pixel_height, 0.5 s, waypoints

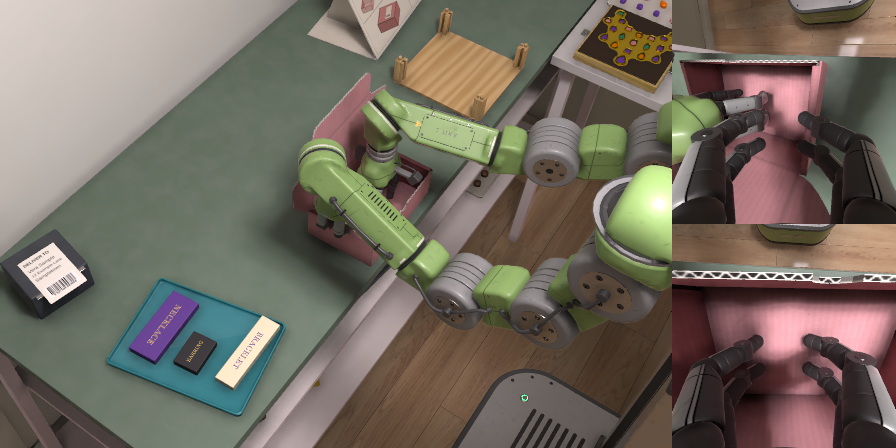R 120 1347 1078, -1 100 1, -51 0 -86, 44, tips 19 -30 147, 18 30 147, -18 30 146, -18 -31 147. L 60 1272 986, 21 92 34, -49 40 -77, 36, tips 19 23 144, 18 -30 146, -18 -30 147, -18 24 144. Base. Camera 1365, 2 80 60, 100 -3 0

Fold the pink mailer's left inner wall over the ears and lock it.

R375203005500501499512t500501499i500512502m500500500r500497501 L348216078500500498516t499517504i500501500m500500500r500513505 B500500500
